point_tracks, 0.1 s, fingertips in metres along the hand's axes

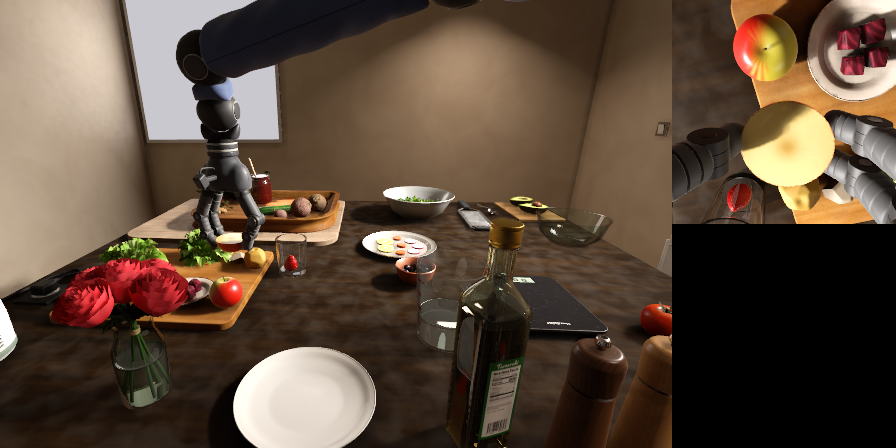R -224 32 753, 0 95 32, -92 -12 37, 52, tips 0 -38 176, 15 37 178, -15 37 178. Camera 1334, -1 -95 -31
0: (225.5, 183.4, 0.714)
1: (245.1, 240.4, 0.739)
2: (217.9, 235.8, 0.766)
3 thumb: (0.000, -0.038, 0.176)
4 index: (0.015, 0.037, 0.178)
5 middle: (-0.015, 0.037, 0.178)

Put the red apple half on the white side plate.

0: (230.0, 178.3, 0.669)
1: (248.5, 238.3, 0.698)
2: (223.7, 235.6, 0.715)
3 thumb: (0.000, -0.030, 0.174)
4 index: (0.015, 0.031, 0.176)
5 middle: (-0.015, 0.031, 0.177)
